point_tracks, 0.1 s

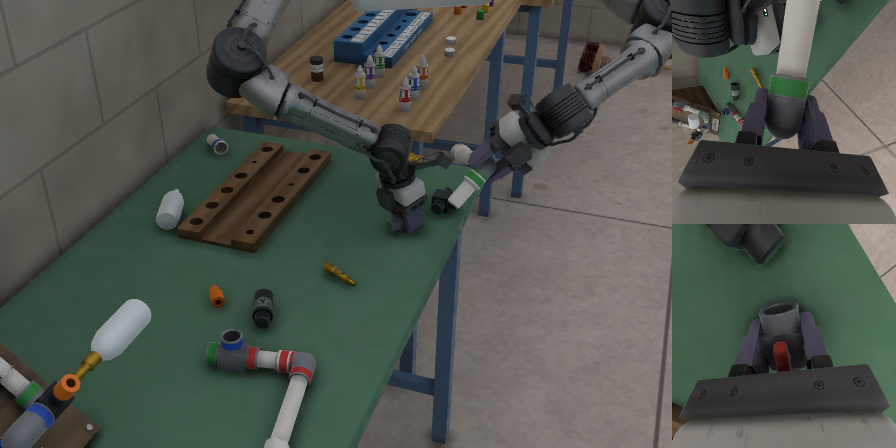R 144 -12 1675, 24 73 64, 55 44 -71, 34. L 269 -105 1522, -69 51 52, 71 59 37, 34. Base. Camera 1730, -3 -84 -53
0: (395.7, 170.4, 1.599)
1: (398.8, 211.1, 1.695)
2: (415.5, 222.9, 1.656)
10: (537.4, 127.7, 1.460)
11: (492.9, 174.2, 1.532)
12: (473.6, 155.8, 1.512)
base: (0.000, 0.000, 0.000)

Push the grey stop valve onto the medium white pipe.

0: (395.9, 169.0, 1.597)
1: (404.2, 213.6, 1.681)
2: (410.3, 217.9, 1.667)
10: (536.8, 127.6, 1.459)
11: (486.3, 168.3, 1.525)
12: (479.1, 161.5, 1.517)
